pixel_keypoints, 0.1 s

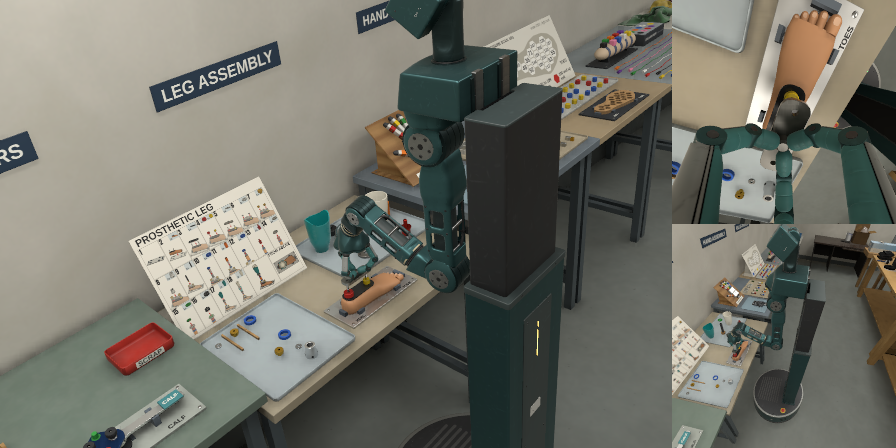R 57 142 1762, 14 86 49, 56 34 -75, 11, tips 0 -15 134, 11 7 134, -12 7 134. Base. Camera 1119, -14 -86 -50

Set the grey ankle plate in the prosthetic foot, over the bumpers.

R515524503518574500521579505t500505497i493496495m507496495 B500500500
